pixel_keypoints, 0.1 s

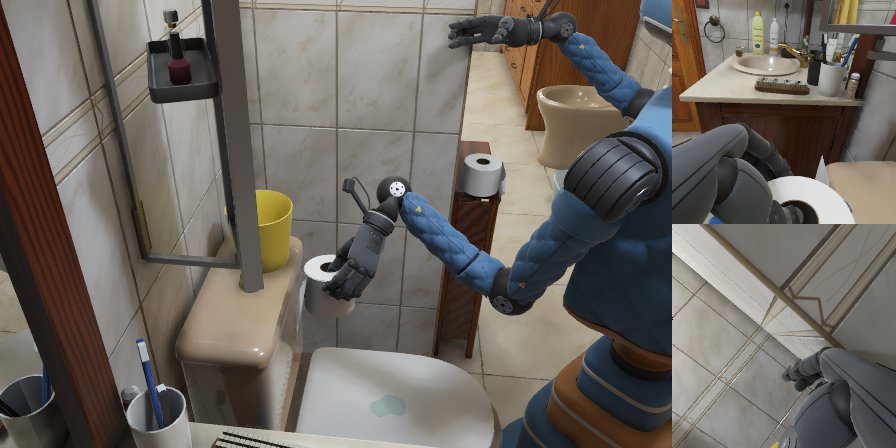R 317 -430 1361, -72 43 -54, -69 -37 63, 96, tips 17 -13 122, 29 106 124, 6 107 125, -18 107 121. L -11 115 1187, -64 66 38, -8 -55 83, 21, tips 17 -27 123, 25 -64 124, 6 -66 124, -14 -62 120. Camera 1629, 0 -83 -56

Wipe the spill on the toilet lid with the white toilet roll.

R667197500659224500617211500 L540552521502597523501610533t504469488i498517494m500510496r501504498
